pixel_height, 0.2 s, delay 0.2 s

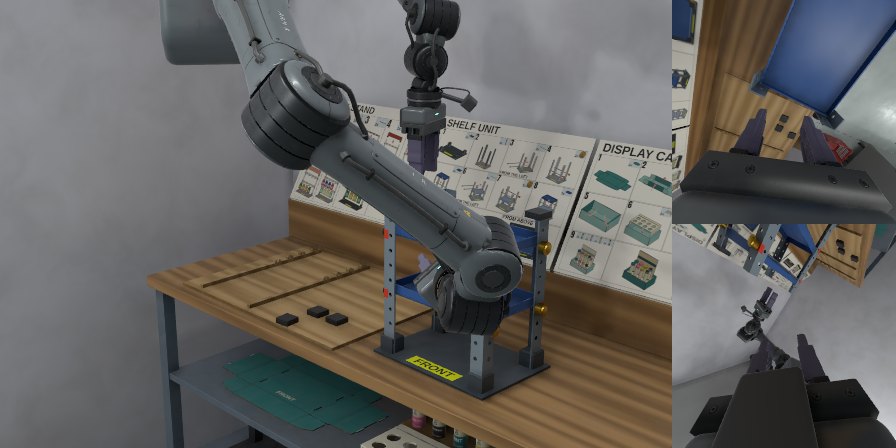R 147 414 1241, -8 0 100, -73 68 -6, 38. L 166 395 1707, -1 100 0, -54 0 -84, 48. Base. Camera 754, 0 28 96, 100 1 0

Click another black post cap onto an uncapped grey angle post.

R438252340500500500500 L422167360 B412501605
